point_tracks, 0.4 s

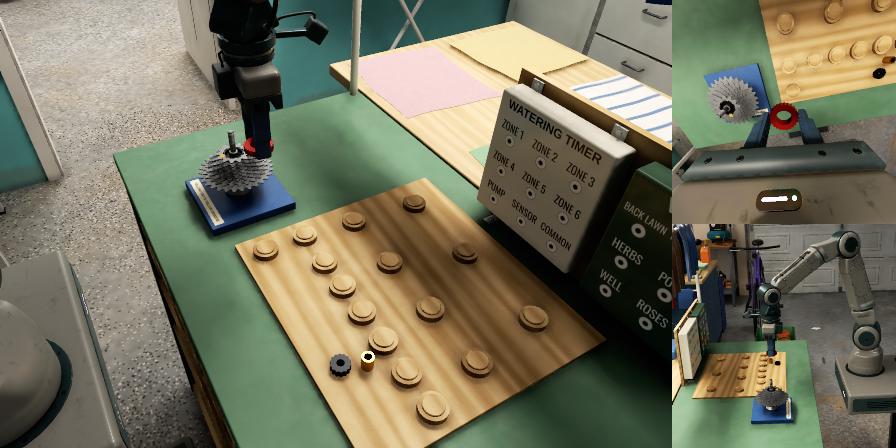R -108 -116 724, -1 75 66, 39 61 -69, 40. Base. Camera 1461, 1 -74 -67
0: (247.9, 56.2, 0.645)
1: (250.7, 128.7, 0.745)
2: (263.1, 150.7, 0.704)
base: (0.000, 0.000, 0.000)

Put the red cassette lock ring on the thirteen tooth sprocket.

0: (222.5, 33.1, 0.708)
1: (220.2, 106.5, 0.799)
2: (245.1, 116.6, 0.778)
